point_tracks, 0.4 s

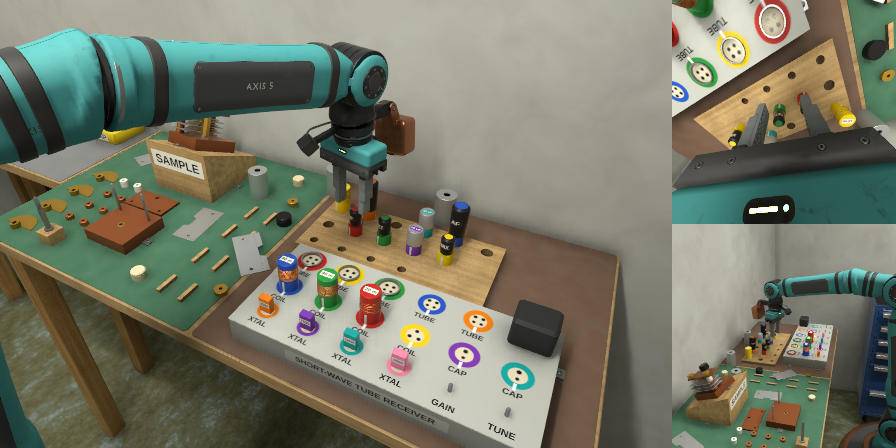R 29 -42 846, 2 81 59, -71 -41 57, 46. Camera 598, -1 -81 -59
0: (351.7, 137.5, 0.776)
1: (365.2, 206.5, 0.827)
2: (338.1, 192.5, 0.865)

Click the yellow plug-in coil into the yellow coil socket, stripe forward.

0: (342.0, 116.7, 0.877)
1: (352.9, 180.1, 0.927)
2: (332.8, 166.8, 0.970)
